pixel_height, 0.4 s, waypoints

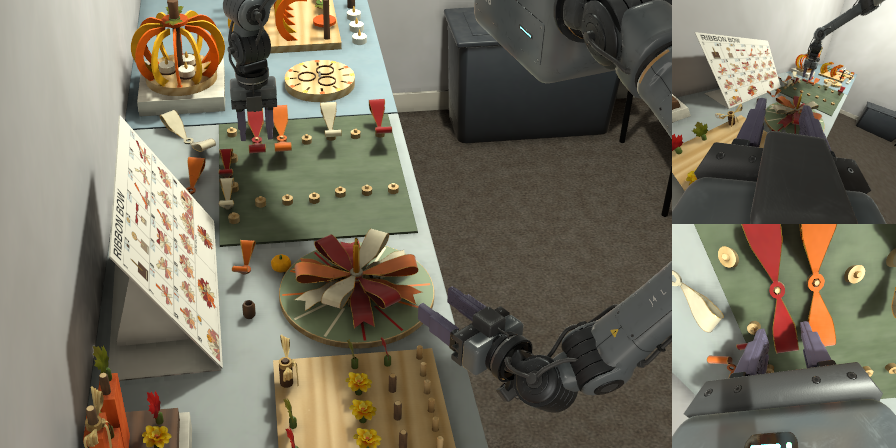R -191 1190 1913, 0 100 0, 100 0 9, 46. L 137 1034 1168, -62 1 78, 78 1 62, 49. Base. Camera 1255, -1 60 80, 100 2 0

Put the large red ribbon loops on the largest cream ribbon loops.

R257143040500500500500 L440305221500500500500 B500500500
